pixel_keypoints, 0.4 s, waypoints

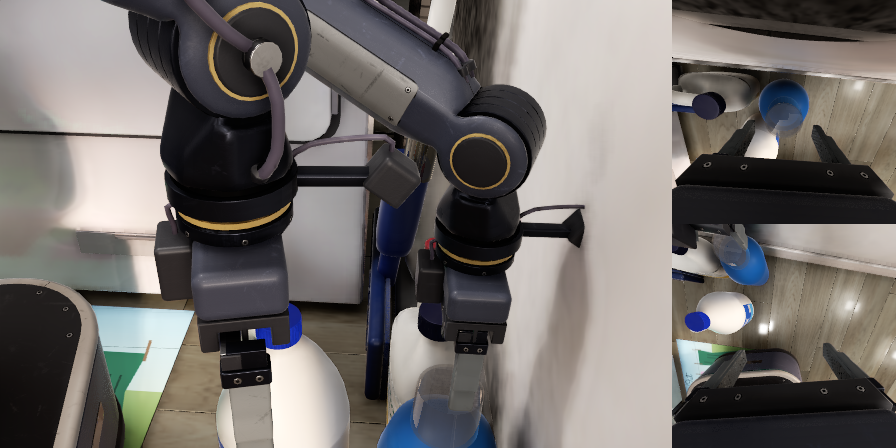R -56 97 425, -1 84 54, 16 54 -83, 110. L 112 125 601, -2 84 55, -7 54 -84, 81. Camera 765, 0 -84 -54

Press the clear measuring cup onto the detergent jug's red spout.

R400489500409625500420842500 L631577524
